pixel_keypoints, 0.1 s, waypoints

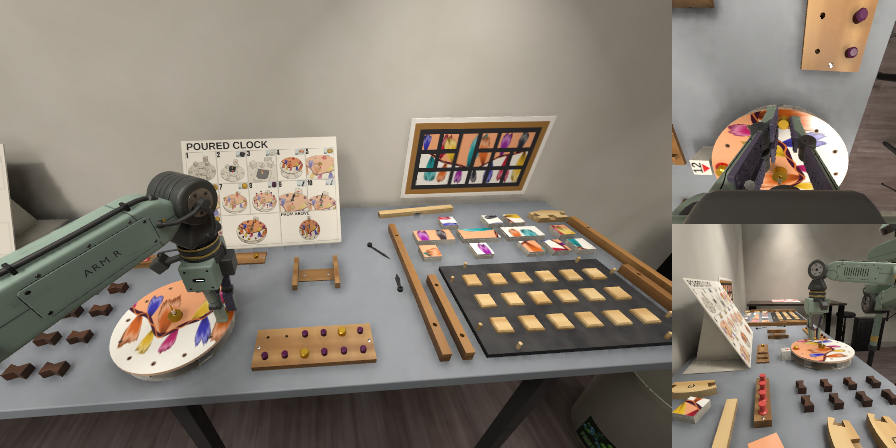R -221 165 538, 0 83 56, 11 55 -83, 14. Base. Camera 1363, 0 -83 -55

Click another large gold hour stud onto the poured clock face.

R371556506389612512384639497 B500499500
